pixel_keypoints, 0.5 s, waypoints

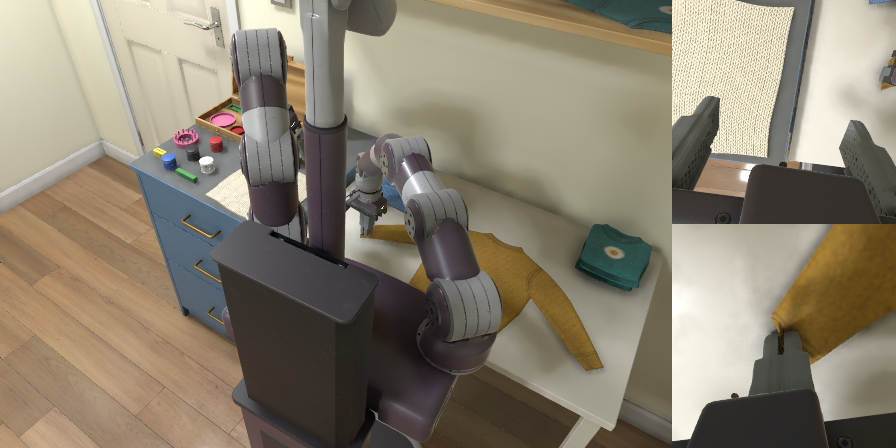R 86 14 1419, 0 73 68, 75 45 -49, 3. L -119 -198 1294, 20 50 85, 81 40 -42, 94. Base. Camera 1751, 0 -73 -68

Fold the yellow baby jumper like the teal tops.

R533455494529503492534507495 L439336500470395500436373500 B500500500
